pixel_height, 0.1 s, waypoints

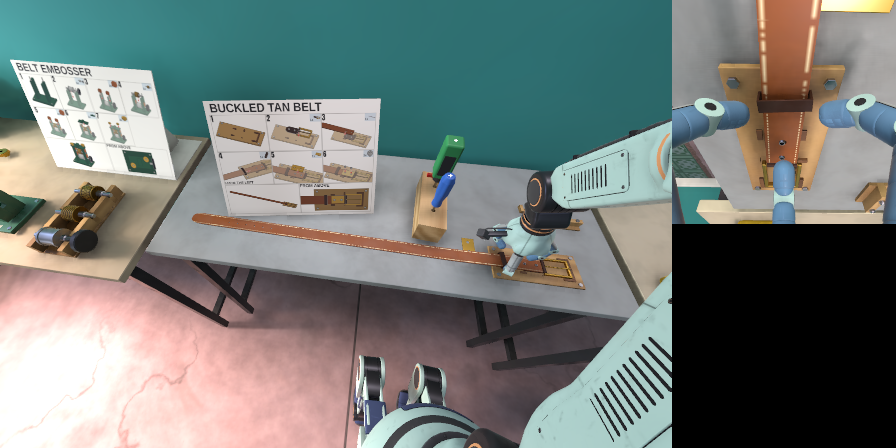R 442 575 269, 24 97 -4, 60 -12 79, 56, tips 0 -36 137, 31 18 138, -31 18 137. Base. Head 9 57. Camera 607, 0 84 54, 100 0 0

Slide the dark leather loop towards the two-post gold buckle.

R511257027500495500501t500500500i500500500m500500500 B500500500 E499500
